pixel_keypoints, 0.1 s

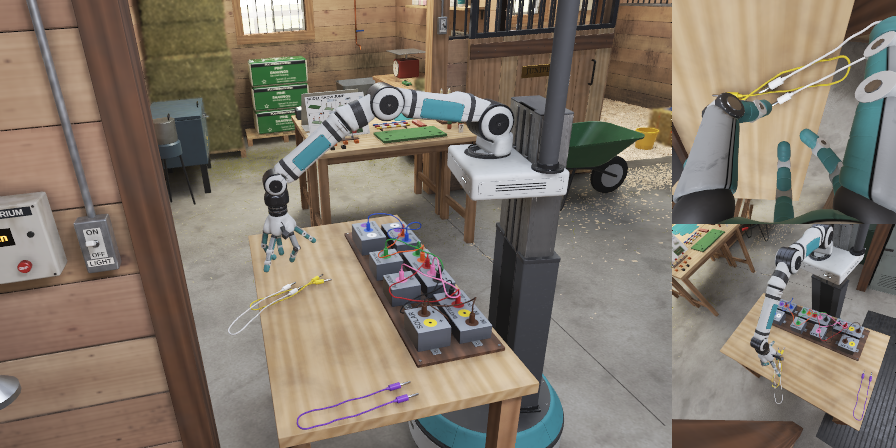R -172 101 1629, 6 90 42, -80 -21 56, 47, tips 0 -37 147, 113 -37 129, 17 23 147, -17 23 147, -112 -36 129. Base. Camera 891, -5 -91 -42

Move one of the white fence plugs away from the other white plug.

R439512504448566504437557504t500507499i500500500m497497499r502497499l500500500 B500500500
